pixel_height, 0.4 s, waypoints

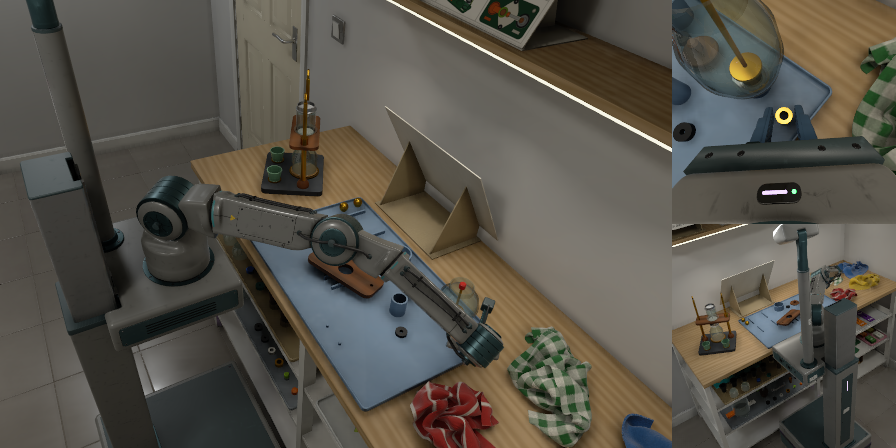R 383 993 812, 19 74 64, 96 0 -28, 30. Base. Camera 1024, 4 63 78, 100 -7 0

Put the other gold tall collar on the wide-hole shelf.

R468340033500500500488 B500500500
